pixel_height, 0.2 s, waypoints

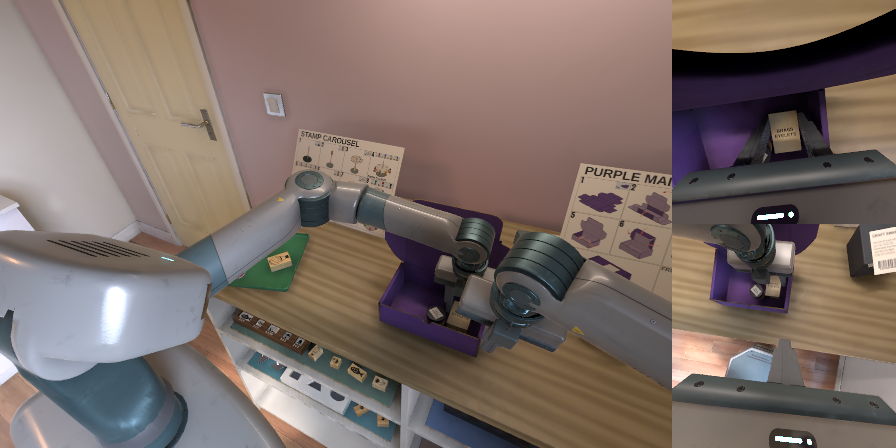R 203 558 349, 4 96 28, 87 11 -49, 0. L 234 736 551, 7 99 12, 87 0 -49, 51. Base. Camera 755, -6 62 78, 99 10 0

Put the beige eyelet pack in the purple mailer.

R488342197 L461310019500500500508 B500500500
